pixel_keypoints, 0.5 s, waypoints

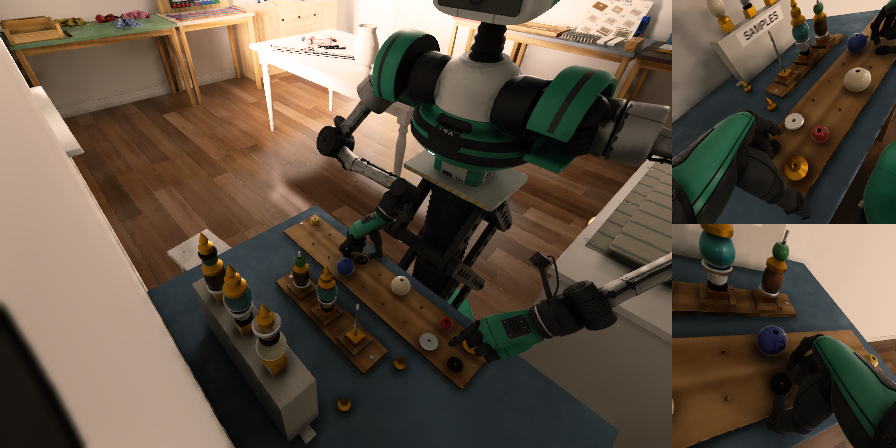R 69 98 941, -2 90 44, -100 1 -6, 23, tips 16 20 106, 16 74 108, 7 43 74, -10 40 66, -21 39 60. L 295 240 718, -10 56 82, 98 -10 18, 69, tips 15 12 123, 15 -101 125, 6 -43 74, -10 -41 66, -21 -39 60. Base. Camera 702, 1 -76 -66

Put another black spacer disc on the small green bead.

R526496507528555506520555507t501511498i502489497m500500496r500500496l500500497 L668642500659665501619675499t500500500i500496498m500500500r500500499l500500500 B500500500
